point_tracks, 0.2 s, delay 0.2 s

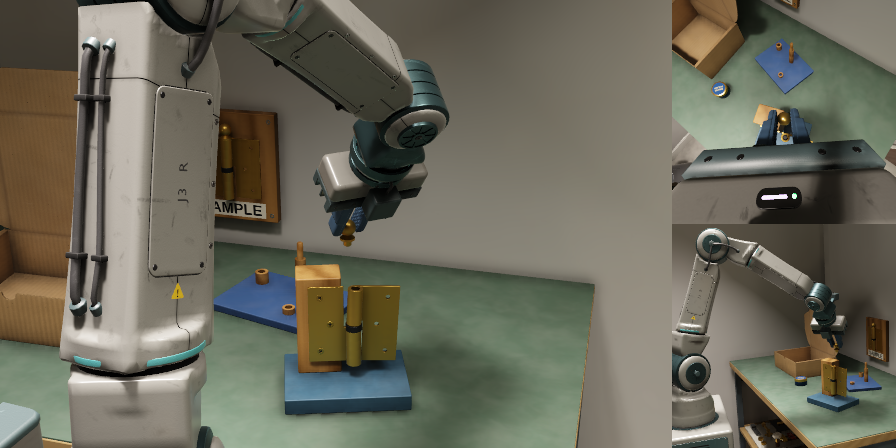R 14 -2 1115, -25 51 82, 91 -17 38, 18. Base. Camera 1494, -1 -93 -38
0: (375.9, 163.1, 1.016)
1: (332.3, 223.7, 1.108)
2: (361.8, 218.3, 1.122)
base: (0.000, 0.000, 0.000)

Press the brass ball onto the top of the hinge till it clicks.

0: (380.0, 213.2, 0.978)
1: (351.1, 268.3, 1.078)
2: (368.0, 266.3, 1.082)
